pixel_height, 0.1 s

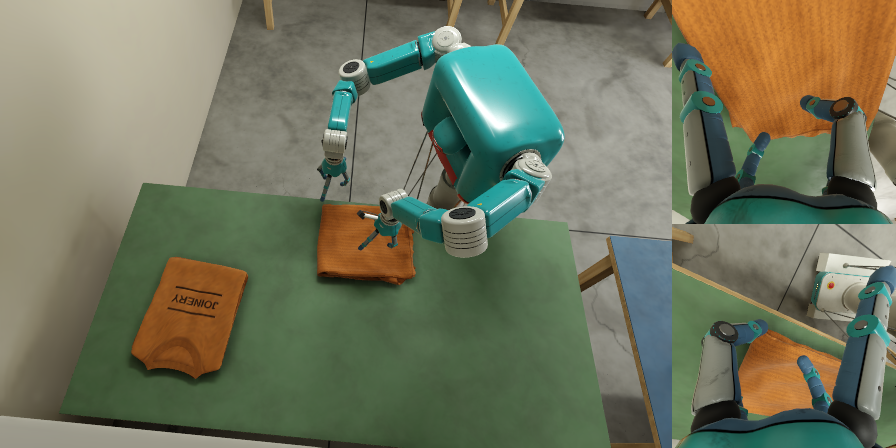R 34 1239 833, 1 100 0, 91 -1 -41, 50, tips 0 -32 123, 94 0 111, 0 32 123, -94 0 110. L 200 1236 613, -1 100 0, -51 0 86, 51, tips 0 32 123, 93 0 112, 0 -32 123, -96 0 108. Base. Camera 1353, 3 88 47, 100 -3 0

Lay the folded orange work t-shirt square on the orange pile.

R332179113500500500499t500500500i504500497m500500500r498500498 L383236116500500500499t500501500i504500496m500499500r500500500 B501501489
